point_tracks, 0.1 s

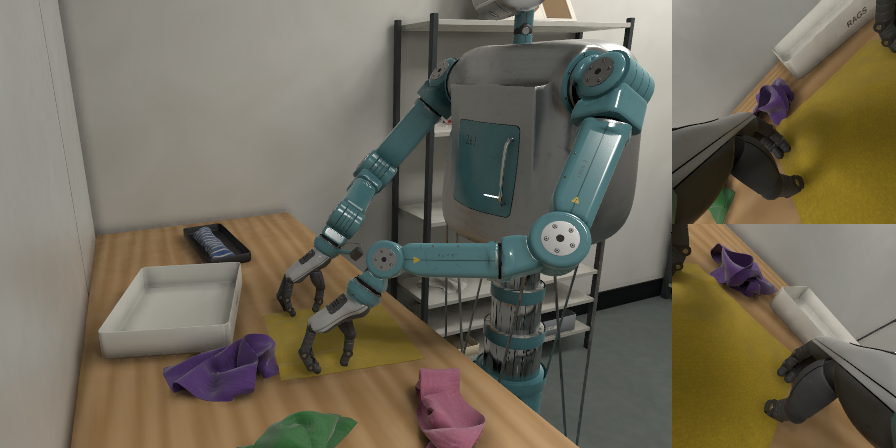R -73 191 1175, 2 96 28, -97 9 -24, 38, tips 14 20 124, 21 73 125, 4 73 125. L -12 255 959, 1 96 29, 97 -9 24, 38, tips 15 -20 124, 21 -73 125, 4 -73 125. Base. Camera 532, -2 -96 -29
0: (301.0, 257.7, 1.141)
1: (315.3, 305.8, 1.182)
2: (290.2, 309.0, 1.168)
3: (0.014, 0.020, 0.124)
4: (0.021, 0.073, 0.125)
5: (0.004, 0.073, 0.125)
10: (327.5, 301.2, 0.925)
11: (343.8, 358.2, 0.966)
12: (313.5, 362.9, 0.952)
13: (0.015, -0.020, 0.124)
14: (0.021, -0.073, 0.125)
15: (0.004, -0.073, 0.125)
base: (0.000, 0.000, 0.000)

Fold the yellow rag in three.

0: (301.1, 258.9, 1.142)
1: (313.3, 307.2, 1.182)
2: (292.5, 309.9, 1.170)
3: (0.015, 0.029, 0.123)
4: (0.021, 0.068, 0.125)
5: (0.004, 0.071, 0.124)
10: (327.6, 302.3, 0.926)
11: (341.5, 359.6, 0.966)
12: (316.5, 363.5, 0.954)
13: (0.016, -0.030, 0.123)
14: (0.021, -0.068, 0.124)
15: (0.004, -0.071, 0.125)
